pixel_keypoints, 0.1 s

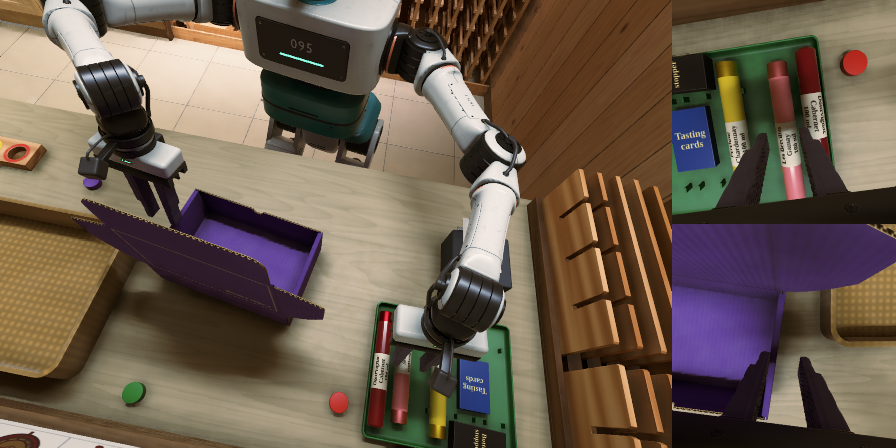R -324 -22 655, -13 59 80, -94 -32 9, 36. L 132 243 620, -10 60 80, -98 -19 2, 39. Base. Camera 1555, 8 -47 -88

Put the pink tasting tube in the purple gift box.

R308412500 L590671540556699534584708534 B500500500
